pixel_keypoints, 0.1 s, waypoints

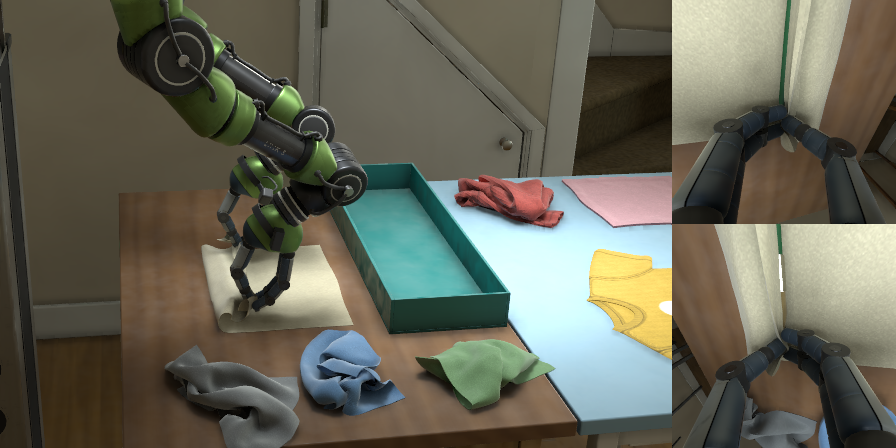R -126 113 1631, -28 90 34, 94 19 27, 0, tips 0 -6 146, 12 6 147, -12 5 147. L -165 27 1822, -27 90 34, -95 -18 -27, 0, tips 0 6 143, 12 -6 145, -12 -6 145. Base. Camera 788, 4 -92 -39

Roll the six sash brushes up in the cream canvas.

R435502499409604499421607499t500516492i500487494m500488494 L419427500397520499408523499t500492497i500507497m500507497 B500500500
